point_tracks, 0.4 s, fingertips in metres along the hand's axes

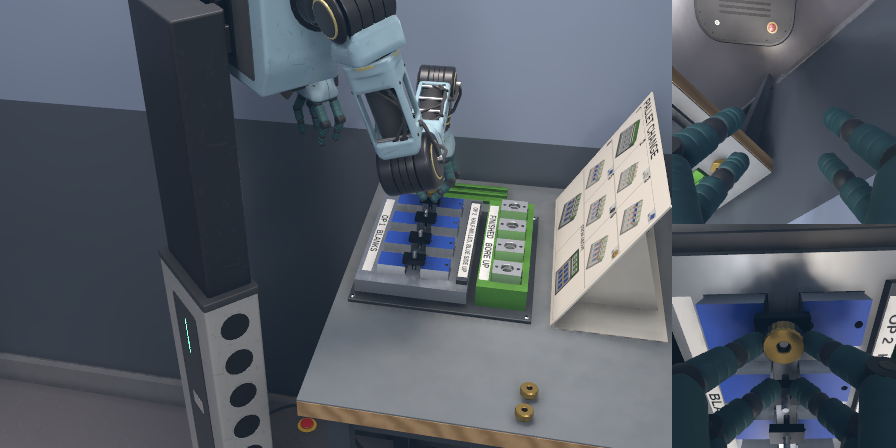R 185 -62 1680, -1 90 43, 97 12 -22, 22, tips 18 -19 131, 19 19 131, -19 12 129, -19 -10 128. L -36 -195 1794, 3 84 55, -58 -43 69, 52, tips 19 34 131, 19 -34 131, -19 -34 131, -19 34 131. Base. Camera 922, -3 -84 -55
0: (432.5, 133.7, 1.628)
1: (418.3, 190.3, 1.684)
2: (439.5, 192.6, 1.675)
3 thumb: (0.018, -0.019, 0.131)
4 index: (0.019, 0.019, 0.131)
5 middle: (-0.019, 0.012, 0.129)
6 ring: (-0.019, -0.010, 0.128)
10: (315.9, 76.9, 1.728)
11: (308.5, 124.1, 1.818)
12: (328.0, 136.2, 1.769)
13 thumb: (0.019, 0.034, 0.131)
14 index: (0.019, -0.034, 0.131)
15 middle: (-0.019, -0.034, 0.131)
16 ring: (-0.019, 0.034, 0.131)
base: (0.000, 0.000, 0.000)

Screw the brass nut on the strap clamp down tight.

0: (431.3, 133.6, 1.630)
1: (419.1, 185.1, 1.703)
2: (423.6, 191.8, 1.680)
3 thumb: (0.018, -0.013, 0.129)
4 index: (0.019, 0.011, 0.128)
6 ring: (-0.019, -0.010, 0.129)
base: (0.000, 0.000, 0.001)
